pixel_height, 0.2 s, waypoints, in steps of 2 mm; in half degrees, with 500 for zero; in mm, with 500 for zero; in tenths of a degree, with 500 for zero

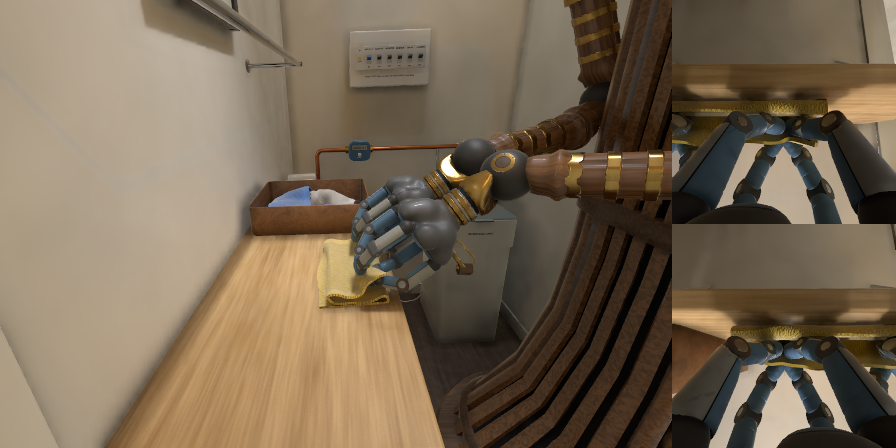R 43 299 678, -81 59 1, -42 -57 -70, 9, tips 0 -16 178, 14 -1 176, -1 13 176, -11 2 174. L 40 299 534, -81 59 1, 41 57 -71, 8, tips 0 16 176, 14 3 175, 0 -12 174, -11 -1 173. Base. Camera 1202, -1 36 93, 100 3 0

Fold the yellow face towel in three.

R359237452500500500491t500511494i488502493m501489494r509499495 L363269452500500500492t500494496i491497495m500507495r506502496 B500500500
